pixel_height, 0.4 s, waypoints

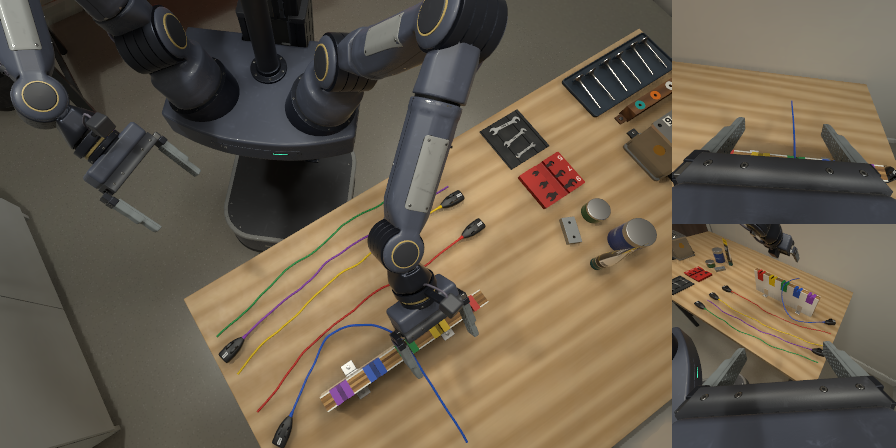R -270 668 270, 69 60 -41, -39 -18 -90, 110. L 186 755 28, 43 63 -64, -83 -1 -56, 110. Camera 983, 0 95 31, 100 0 0

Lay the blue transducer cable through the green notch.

R172196314500500500500 L440316240498503498500
